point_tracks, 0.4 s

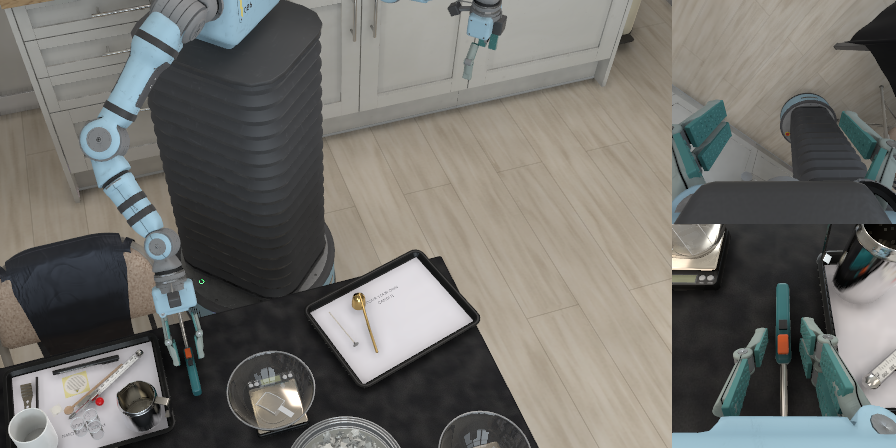R -309 266 1688, 20 97 11, -96 22 -18, 38. L 331 -379 1905, 0 65 76, -46 68 -57, 120. Camera 1490, 0 -65 -76
0: (173.5, 295.4, 1.675)
1: (200.3, 347.5, 1.694)
2: (172.6, 354.5, 1.683)
10: (483.3, 18.4, 1.814)
11: (465.2, 78.5, 1.865)
12: (486.8, 44.9, 1.945)

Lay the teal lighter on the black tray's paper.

0: (173.6, 295.8, 1.677)
1: (193.8, 349.6, 1.692)
2: (179.0, 353.3, 1.687)
10: (483.3, 18.3, 1.814)
11: (465.2, 78.4, 1.865)
12: (486.8, 44.9, 1.946)
